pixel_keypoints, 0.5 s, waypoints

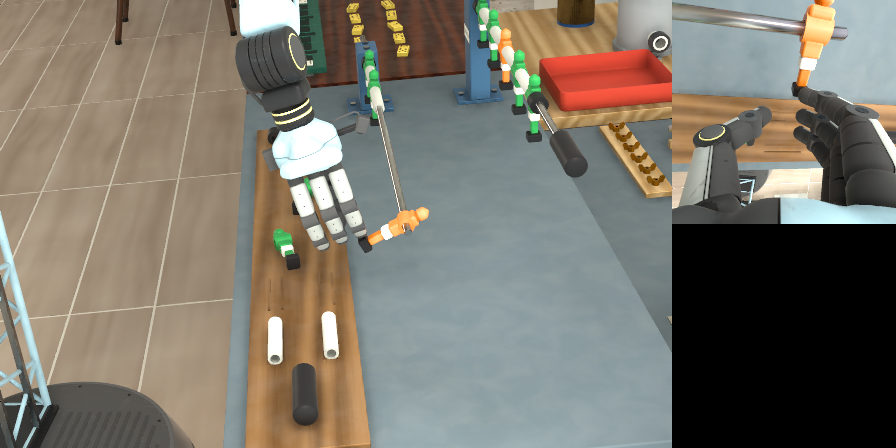R 3 1 1610, 35 86 38, 6 38 -92, 32, tips 0 -29 175, 30 27 177, 0 27 177, -30 26 178. Camera 873, -8 -88 -48

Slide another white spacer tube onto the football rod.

R503447519528535520531557517t500498500i500501500m500502501r500501500
